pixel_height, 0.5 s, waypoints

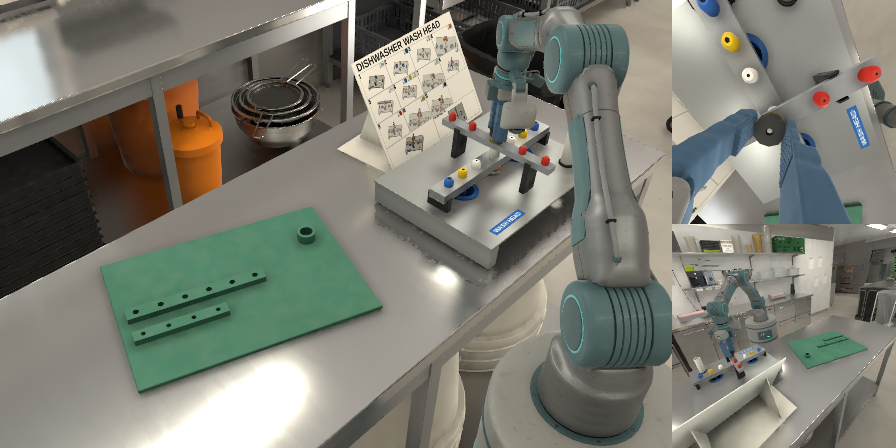R 379 862 1347, 0 100 0, -1 0 -100, 34. Base. Camera 1041, 0 64 77, 100 -1 0

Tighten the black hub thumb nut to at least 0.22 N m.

R490132178500635499466 B500500500
